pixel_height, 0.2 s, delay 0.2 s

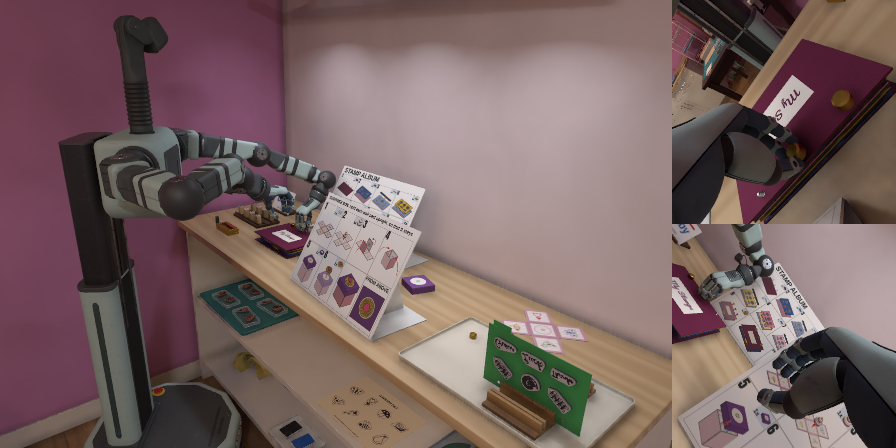R -161 453 1354, 21 94 27, 58 -34 74, 25, tips 13 21 104, 18 58 105, 3 58 105, -10 58 102. L -117 640 1731, 1 100 0, 81 0 58, 9, tips 11 -31 104, 19 -56 107, 2 -48 105, -8 -34 56. Base. Camera 690, 0 34 94, 100 0 0

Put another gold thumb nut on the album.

R279211238500500500501t500501500i500501500m500500500r500499500 L302227050500481500504t500502500i499499500m500498500r500500500 B500500500
